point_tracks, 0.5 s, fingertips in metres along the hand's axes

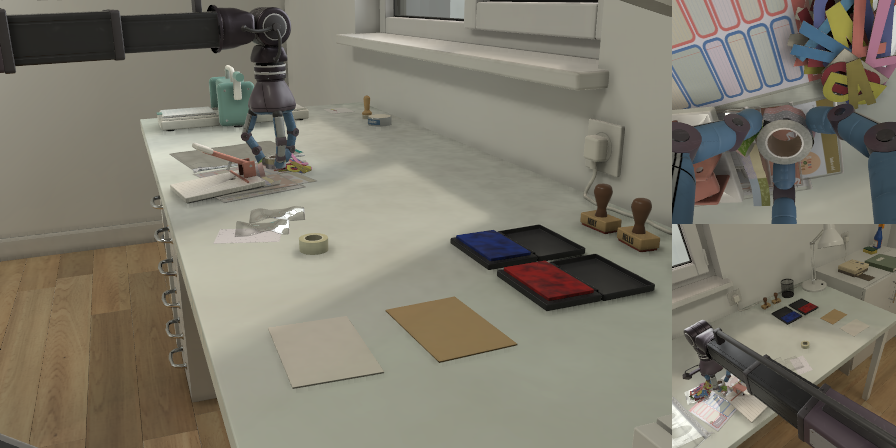R -119 -130 1369, 3 95 31, 98 3 -18, 38, tips 0 -26 147, 24 13 147, -24 14 147. Camera 345, -3 -95 -32
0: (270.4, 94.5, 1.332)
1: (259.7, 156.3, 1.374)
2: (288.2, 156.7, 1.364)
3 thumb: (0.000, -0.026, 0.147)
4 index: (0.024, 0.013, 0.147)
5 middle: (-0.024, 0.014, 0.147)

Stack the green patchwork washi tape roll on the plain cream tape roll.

0: (276.4, 96.0, 1.311)
1: (270.8, 157.7, 1.360)
2: (288.4, 160.0, 1.337)
3 thumb: (0.000, -0.011, 0.141)
4 index: (0.006, 0.003, 0.139)
5 middle: (-0.005, 0.003, 0.138)
